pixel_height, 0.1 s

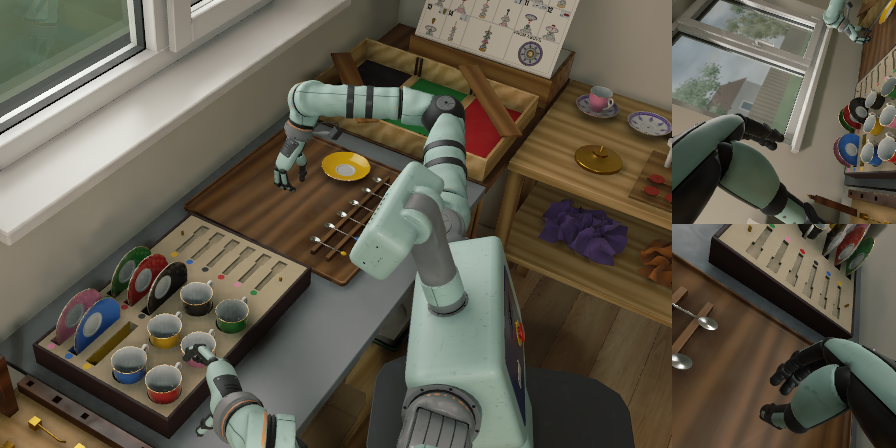R -10 1162 1532, 25 95 20, -73 32 -60, 20, tips 12 23 105, 20 55 105, 5 55 105. L -123 930 742, -54 77 34, 18 50 -84, 81, tips 13 10 103, 18 -89 104, 3 -90 105. Camera 1259, 4 64 77, 100 -7 0

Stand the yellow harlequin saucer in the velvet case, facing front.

R311175082513479487499t500500500i500500500 L197392330t500500500i500500500m500500500
